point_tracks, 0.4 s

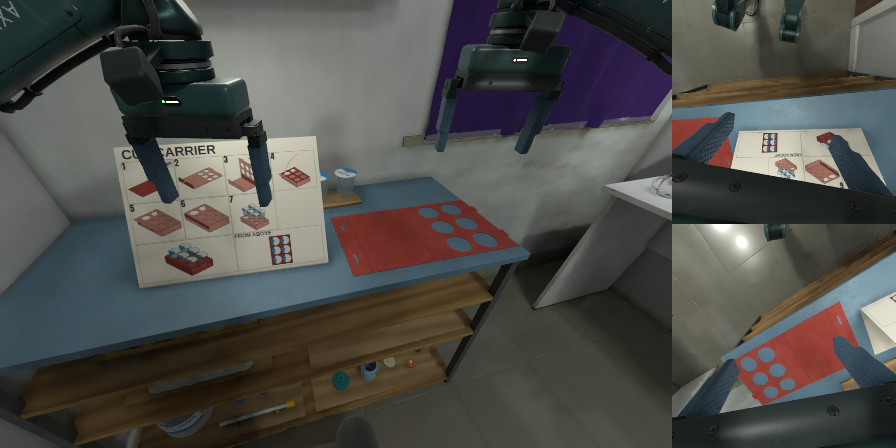R 219 -121 383, 0 81 59, -100 -4 5, 110. L -147 -38 311, 0 81 59, -100 -4 5, 110. Base. Camera 1207, 0 -81 -59
0: (513.7, 44.8, 0.313)
1: (525.8, 143.3, 0.380)
2: (436.7, 141.4, 0.387)
10: (179.2, 79.9, 0.241)
11: (163.3, 190.4, 0.315)
12: (267.1, 193.7, 0.308)
base: (0.000, 0.000, 0.000)

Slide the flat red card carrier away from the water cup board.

0: (514.2, 45.0, 0.313)
1: (526.1, 143.4, 0.380)
2: (437.1, 141.5, 0.387)
10: (180.0, 79.8, 0.240)
11: (163.8, 190.3, 0.314)
12: (267.7, 193.6, 0.308)
base: (0.016, -0.026, 0.006)
